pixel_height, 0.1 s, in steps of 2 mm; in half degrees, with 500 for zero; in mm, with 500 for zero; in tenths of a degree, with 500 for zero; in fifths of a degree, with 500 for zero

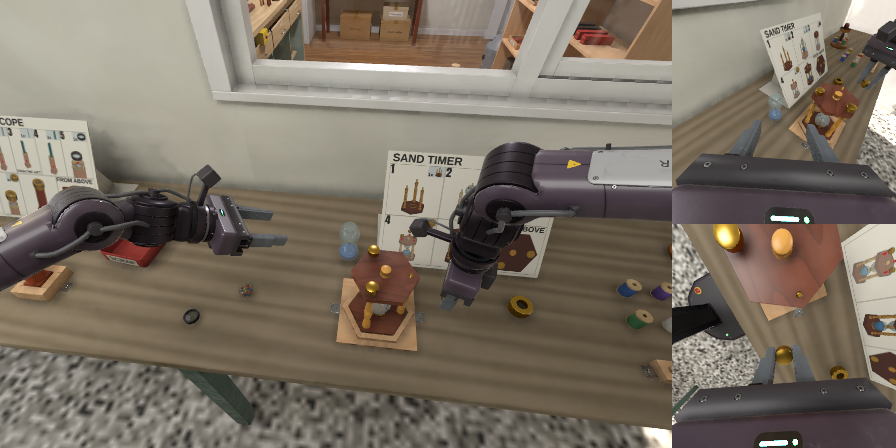R 210 514 293, 0 100 0, 42 0 91, 24. L -123 445 405, 74 53 41, 48 0 -88, 64. Base. Head 6 47. Camera 1519, 0 73 68, 100 0 0

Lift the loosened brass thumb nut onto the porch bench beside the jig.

R451308489500551500491 L272226537 B500500500
